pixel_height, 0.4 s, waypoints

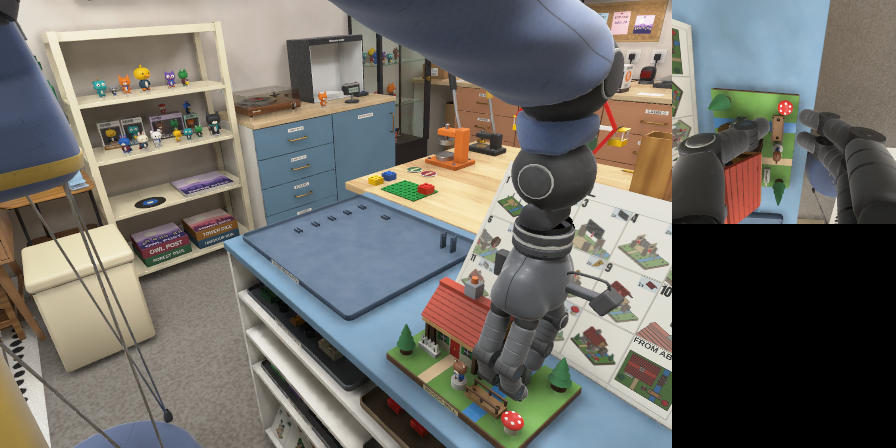R 211 414 412, 0 100 1, -80 1 -59, 34, tips 0 -29 176, 15 27 178, -15 27 178. Camera 544, -3 43 90, 100 7 0

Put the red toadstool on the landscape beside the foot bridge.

R513281247500500501499t500501500i500501500m500500500
